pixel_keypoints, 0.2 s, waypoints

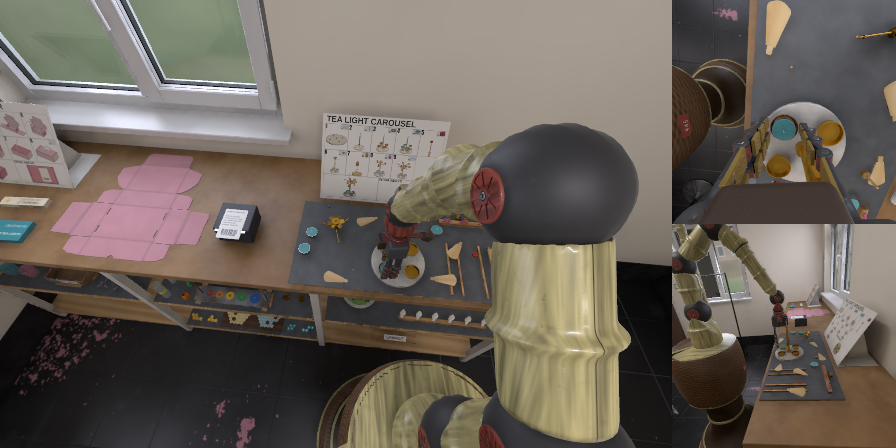R 154 125 891, 0 57 82, -6 -82 57, 48. Base. Camera 865, 0 -57 -82

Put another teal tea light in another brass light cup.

R556526482 B500500500
